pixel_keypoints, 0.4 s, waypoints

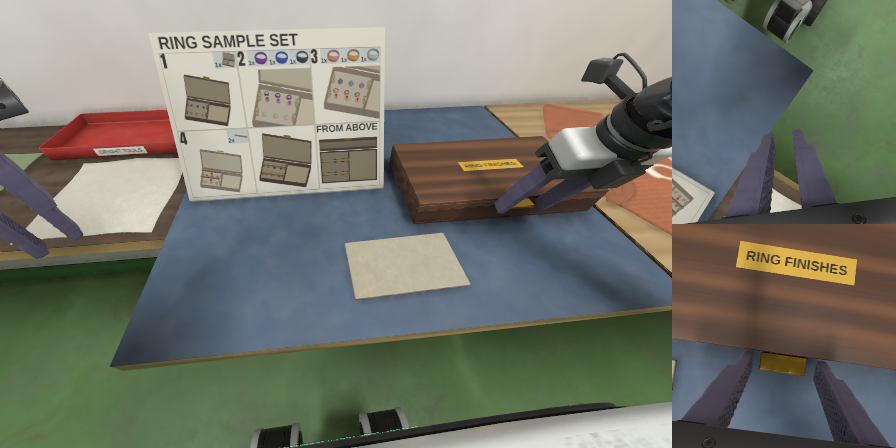R 339 -37 454, -3 39 92, 99 -8 7, 68. L -310 12 272, 0 66 75, -66 57 -50, 20. Base. Head -7 49. Camera 375, 0 -66 -75

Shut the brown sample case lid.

R810339277 L108361500 B500500500
